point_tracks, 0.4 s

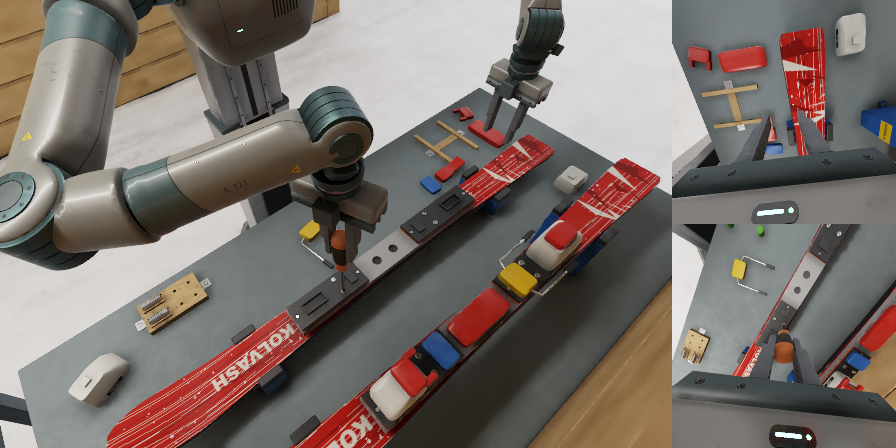R 9 42 631, 4 58 81, 87 38 -31, 29. L 413 -234 953, 4 58 81, 62 62 -48, 50. Base. Camera 801, -4 -58 -81
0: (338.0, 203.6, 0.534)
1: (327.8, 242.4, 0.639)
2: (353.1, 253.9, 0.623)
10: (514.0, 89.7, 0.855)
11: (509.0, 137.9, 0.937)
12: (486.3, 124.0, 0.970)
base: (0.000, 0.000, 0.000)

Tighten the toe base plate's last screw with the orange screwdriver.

0: (337.4, 201.0, 0.529)
1: (334.3, 247.3, 0.626)
2: (346.2, 245.8, 0.626)
10: (514.1, 90.0, 0.855)
11: (509.1, 138.2, 0.936)
12: (486.4, 124.2, 0.969)
